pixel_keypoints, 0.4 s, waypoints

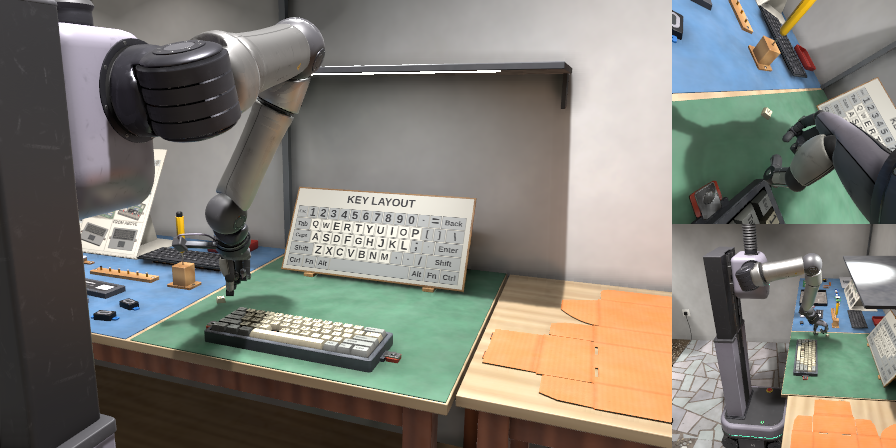R -197 132 1130, 1 98 22, 0 -22 98, 13, tips 14 22 91, 14 58 92, 6 36 62, -9 34 55. Base. Camera 421, -1 -97 -22

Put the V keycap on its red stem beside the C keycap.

R381510560386600558383591560t500499500i500499500m500500500r500500501 B500500500
